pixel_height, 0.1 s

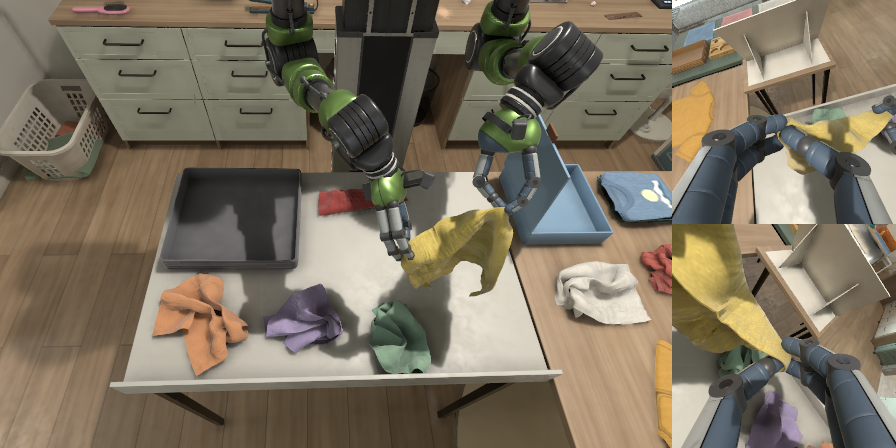R 141 592 339, 27 61 -74, -47 -59 -66, 0, tips 0 -3 146, 12 6 148, -12 5 147. L 291 493 369, 2 65 -76, -94 28 21, 0, tips 0 6 142, 12 -6 144, -12 -6 145. Base. Camera 868, 3 83 55, 100 -3 0

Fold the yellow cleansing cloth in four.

R401244281497498510500t500517491i500486493m500486494 L504206366498513483500t500493497i500505498m500507497 B500500500
